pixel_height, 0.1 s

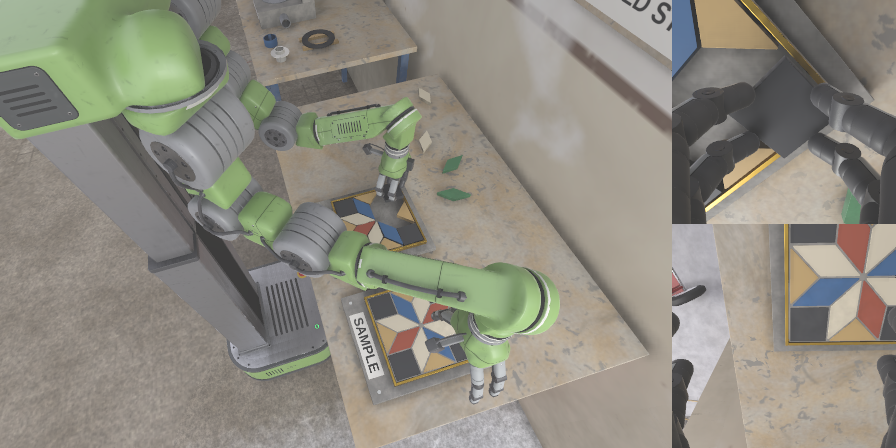R 186 675 163, 0 100 0, -29 0 96, 126, tips 18 -74 147, 18 74 147, -18 74 147, -18 -74 147. L 109 807 648, -1 100 0, 49 0 87, 34, tips 19 24 147, 18 -26 147, -18 -25 147, -18 25 147. Base. Camera 867, -5 83 55, 100 6 0

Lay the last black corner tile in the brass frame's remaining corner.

R463350191i500500500m500500500r500500500 L391188058500500500485t499493498i500512497m500510497r500488497 B500500500
